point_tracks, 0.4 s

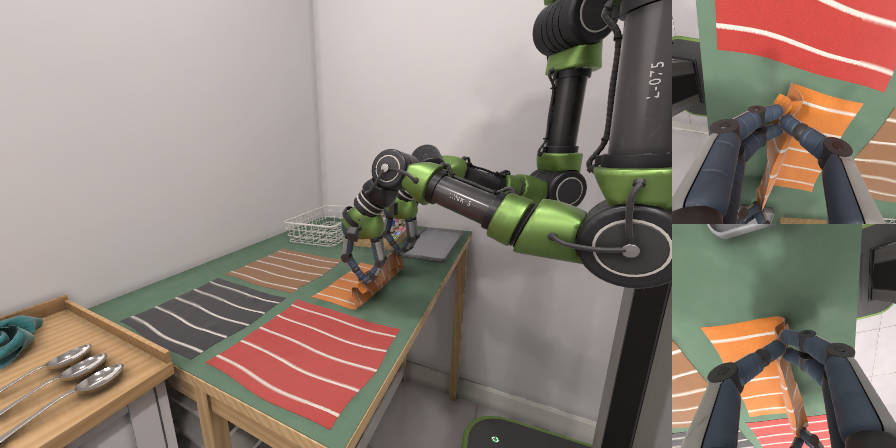R 171 68 833, 4 97 24, 79 12 -61, 0, tips 0 -7 142, 12 5 144, -12 5 145. L 60 111 673, 4 97 24, -91 -6 41, 0, tips 0 4 145, 12 -10 146, -12 -8 147. Base. Camera 1127, -4 -97 -25
0: (399.2, 204.1, 0.805)
1: (395.5, 247.6, 0.840)
2: (402.3, 248.8, 0.827)
3: (0.000, -0.007, 0.142)
4: (0.012, 0.005, 0.144)
5: (-0.012, 0.005, 0.145)
10: (361.5, 220.4, 0.644)
11: (358.3, 273.6, 0.677)
12: (367.0, 274.8, 0.669)
13: (0.000, 0.004, 0.145)
14: (0.012, -0.010, 0.146)
15: (-0.012, -0.008, 0.147)
base: (0.000, 0.000, 0.000)

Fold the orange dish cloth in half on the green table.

0: (386.1, 207.6, 0.827)
1: (382.9, 249.7, 0.862)
2: (389.3, 251.0, 0.850)
3: (0.000, 0.001, 0.138)
4: (0.012, -0.001, 0.142)
5: (-0.012, -0.003, 0.141)
10: (344.7, 224.3, 0.668)
11: (342.3, 275.5, 0.701)
12: (350.6, 276.7, 0.693)
13: (0.000, -0.017, 0.132)
14: (0.012, 0.007, 0.138)
15: (-0.012, 0.011, 0.138)
